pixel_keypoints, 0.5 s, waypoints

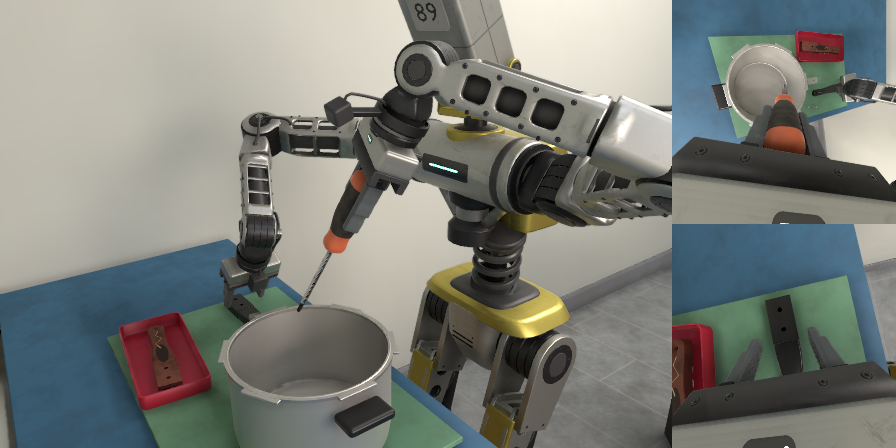R -197 154 1184, -25 67 70, 83 -22 51, 65. L 19 -14 728, -41 77 49, -15 -58 80, 35. Base. Camera 611, -3 -94 -35

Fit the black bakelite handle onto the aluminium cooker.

R417573513391632512426615512 L555367500511468495517497505 B500500500
